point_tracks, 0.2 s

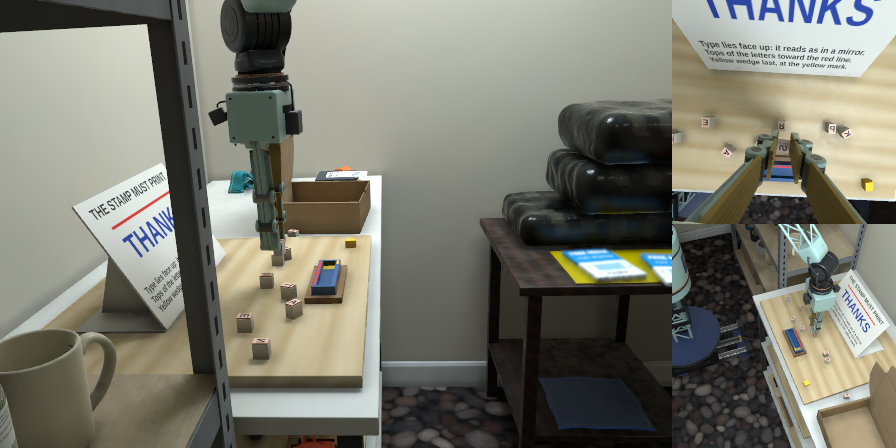R -108 17 988, 4 96 28, 16 -29 94, 21. Base. Camera 400, -5 -96 -28
0: (265.9, 163.2, 0.954)
1: (268.1, 236.5, 0.968)
2: (274.5, 229.3, 1.007)
base: (0.000, 0.000, 0.000)

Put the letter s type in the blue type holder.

0: (273.9, 162.7, 0.946)
1: (276.8, 234.8, 0.970)
2: (281.7, 231.3, 0.988)
